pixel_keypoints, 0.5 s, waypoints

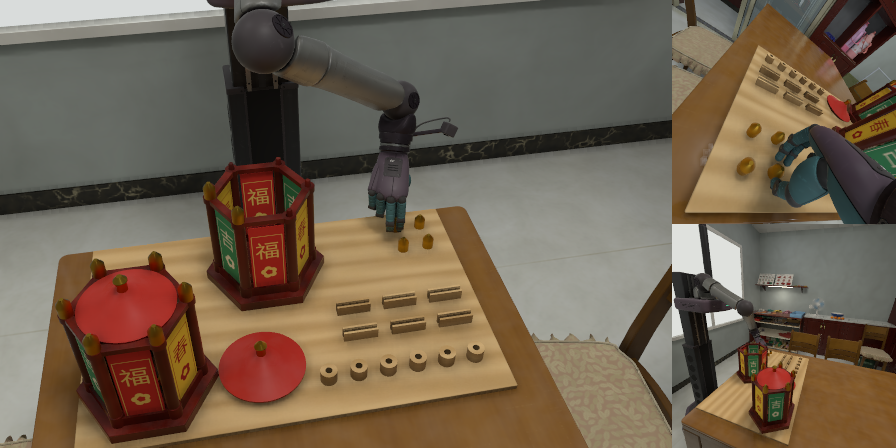R 120 -9 1429, 0 75 66, -16 65 -74, 23, tips 15 27 124, 24 65 126, 6 65 125, -10 41 66, -21 39 60. Base. Camera 1756, 0 -76 -65

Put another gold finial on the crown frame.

R562423503558490497557499508t500504500i499494500m500492500r500500500l501500499 B500501500
